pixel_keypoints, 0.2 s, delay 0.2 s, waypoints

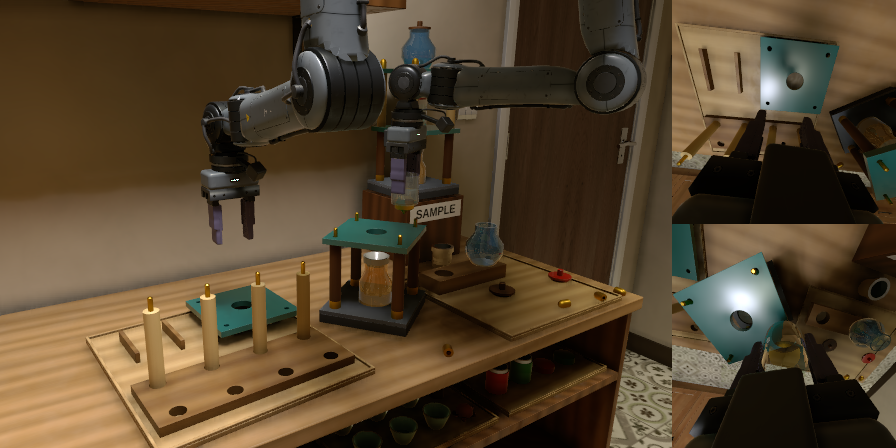R 145 -81 1135, -1 96 27, 52 -23 82, 57. L -193 19 1015, 0 96 27, 85 -14 50, 50. Base. Camera 1292, 1 -96 -27

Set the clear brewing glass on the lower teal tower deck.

R549358473541451473551441473 L392419499 B500499500
